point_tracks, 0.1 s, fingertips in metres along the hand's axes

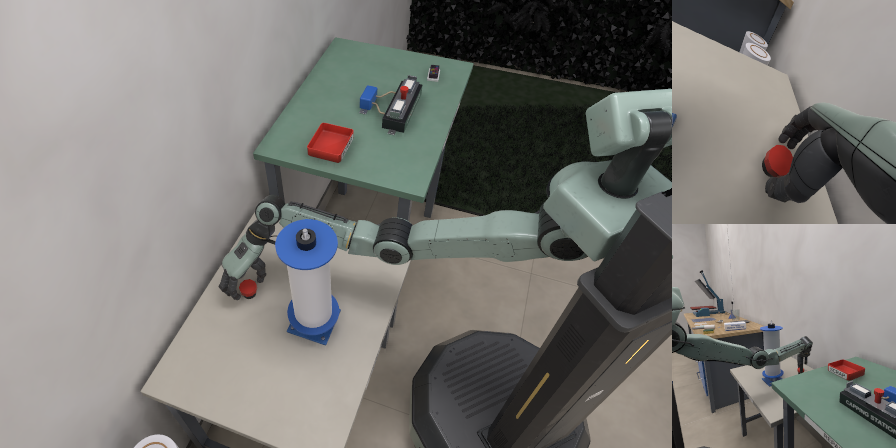R -258 180 1495, 2 64 76, -80 46 -37, 63, tips 19 15 149, 30 97 150, 8 98 150, -13 49 80. Base. Camera 1300, -2 -64 -77
0: (240.0, 260.4, 1.403)
1: (258.9, 277.4, 1.510)
2: (234.1, 291.9, 1.479)
3 thumb: (0.019, 0.015, 0.149)
4 index: (0.030, 0.097, 0.150)
5 middle: (0.008, 0.098, 0.150)
6 ring: (-0.013, 0.049, 0.080)
base: (0.000, 0.000, 0.000)

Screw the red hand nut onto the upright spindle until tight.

0: (240.0, 261.6, 1.406)
1: (258.7, 278.5, 1.513)
2: (234.0, 292.9, 1.482)
4 index: (0.030, 0.096, 0.150)
5 middle: (0.008, 0.097, 0.150)
6 ring: (-0.013, 0.049, 0.079)
